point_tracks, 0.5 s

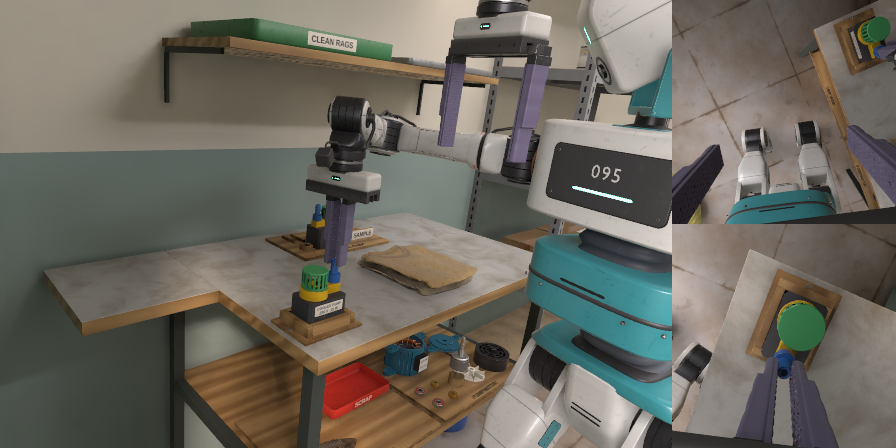R -1 62 889, -9 96 27, -83 -23 51, 13. L 199 -110 669, -9 96 27, -46 -28 84, 128. Base. Camera 431, 9 -96 -27
0: (340.8, 193.4, 0.857)
1: (342.0, 258.9, 0.881)
2: (327.2, 254.2, 0.898)
10: (493.5, 53.4, 0.637)
11: (443.4, 137.0, 0.732)
12: (519.4, 152.7, 0.607)
base: (0.000, 0.000, 0.000)

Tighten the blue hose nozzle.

0: (341.1, 193.4, 0.857)
1: (334.4, 258.4, 0.880)
2: (334.7, 254.7, 0.899)
10: (493.5, 53.3, 0.637)
11: (443.4, 137.0, 0.732)
12: (519.4, 152.7, 0.607)
